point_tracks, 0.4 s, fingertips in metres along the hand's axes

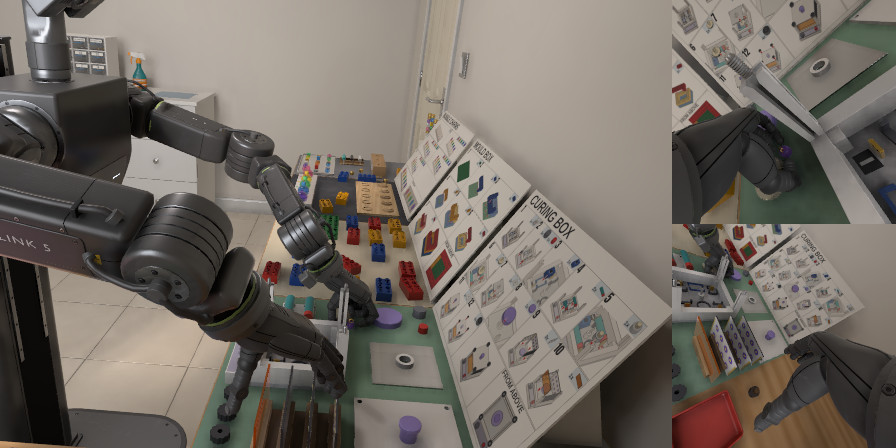R -55 168 516, -7 93 37, 88 -11 46, 81, tips 13 -10 103, 18 89 104, 3 90 105, -11 90 102, -24 88 86. L 27 190 942, -8 93 36, -99 -4 -11, 13, tips 15 -21 91, 14 -57 91, 6 -37 62, -8 -34 55, -18 -33 50. Base. Camera 515, 8 -93 -36
0: (285.3, 284.4, 0.472)
1: (232.2, 403.3, 0.492)
2: (325.0, 377.0, 0.539)
3 thumb: (0.013, -0.010, 0.103)
4 index: (0.018, 0.089, 0.104)
5 middle: (0.003, 0.090, 0.105)
6 ring: (-0.011, 0.090, 0.102)
7 little: (-0.024, 0.088, 0.086)
10: (355.7, 267.9, 0.898)
11: (340.8, 326.2, 0.940)
12: (358.6, 326.5, 0.944)
13 thumb: (0.015, -0.021, 0.091)
14 index: (0.014, -0.057, 0.091)
15 middle: (0.006, -0.037, 0.062)
16 ring: (-0.008, -0.034, 0.055)
17 little: (-0.018, -0.033, 0.050)
base: (0.000, 0.000, 0.000)

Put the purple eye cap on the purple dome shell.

0: (285.3, 284.8, 0.472)
1: (232.2, 403.7, 0.492)
2: (325.0, 377.3, 0.539)
10: (355.7, 268.5, 0.899)
11: (342.5, 326.7, 0.941)
12: (357.0, 327.0, 0.944)
13 thumb: (0.015, -0.026, 0.091)
14 index: (0.015, -0.053, 0.092)
17 little: (-0.017, -0.032, 0.049)
